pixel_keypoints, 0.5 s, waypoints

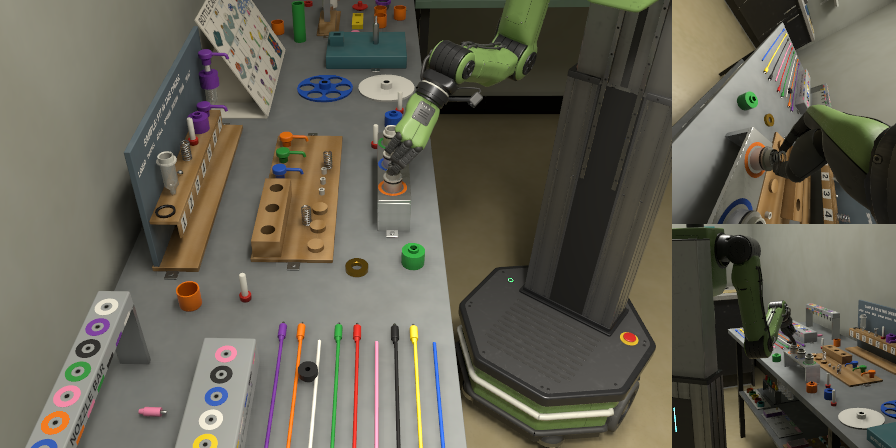R 115 -116 1309, -46 62 64, -26 59 -76, 7, tips 15 32 124, 16 62 126, 6 45 62, -10 43 56. Base. Camera 857, -3 -78 -62

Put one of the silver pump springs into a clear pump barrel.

R591345500559404502556417498t500498500i500502500m500500500r500499501 B500500500
